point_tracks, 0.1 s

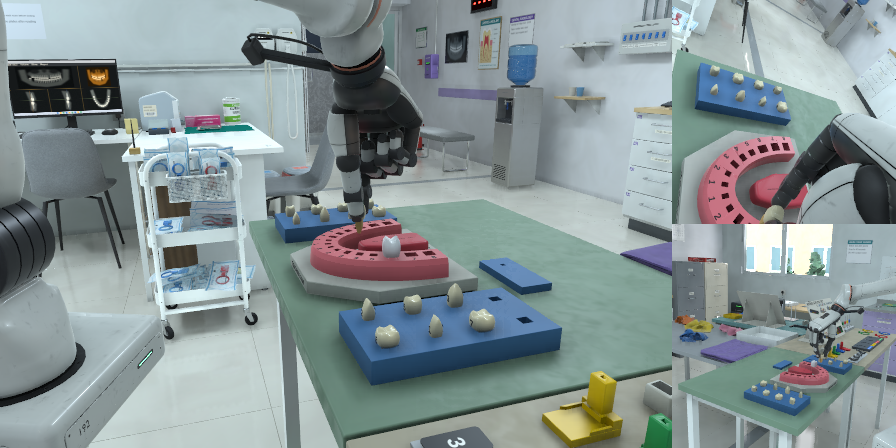R 35 -29 713, 2 96 28, 32 -27 91, 4, tips 22 47 176, 23 81 179, 9 64 89, -14 61 80, -31 59 72. Base. Camera 301, -2 -96 -28
0: (358.9, 115.8, 0.679)
1: (357.4, 204.4, 0.702)
2: (362.2, 200.3, 0.724)
3: (0.022, 0.047, 0.176)
4: (0.023, 0.081, 0.179)
5: (0.009, 0.064, 0.089)
6: (-0.014, 0.061, 0.080)
7: (-0.031, 0.059, 0.072)
base: (0.000, 0.000, 0.000)

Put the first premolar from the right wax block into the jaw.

0: (360.6, 137.5, 0.690)
1: (358.2, 223.9, 0.713)
2: (362.5, 220.3, 0.731)
3: (0.023, 0.064, 0.171)
4: (0.025, 0.064, 0.172)
5: (0.009, 0.065, 0.089)
6: (-0.014, 0.062, 0.079)
7: (-0.030, 0.059, 0.073)
